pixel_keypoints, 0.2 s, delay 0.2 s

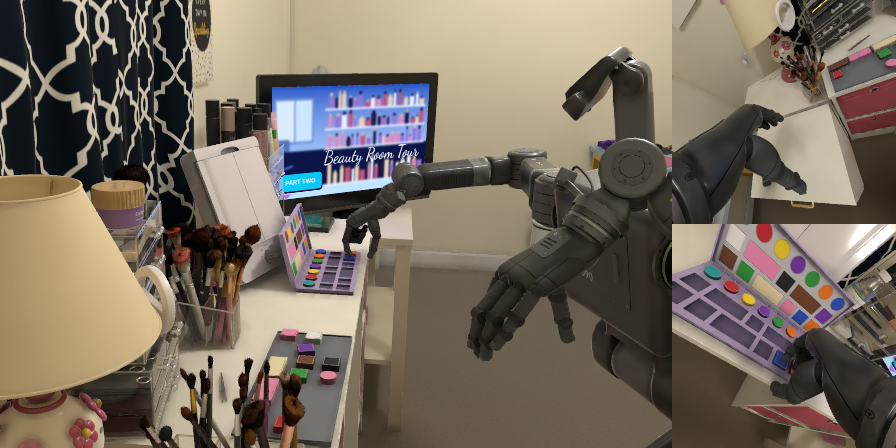R 61 73 1709, -5 96 27, -99 -8 8, 22, tips 15 21 124, 15 72 125, 6 43 74, -10 40 66, -22 39 60. L 220 134 792, -3 96 28, 97 -4 24, 96, tips 15 12 123, 21 -106 124, 4 -106 125, -13 -107 122, -28 -104 102. Camera 568, 3 -96 -28

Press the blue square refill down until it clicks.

R521458474529529474509528475t500496500i500505500m500500500r500500499l501500499 L693521503726660502637672502
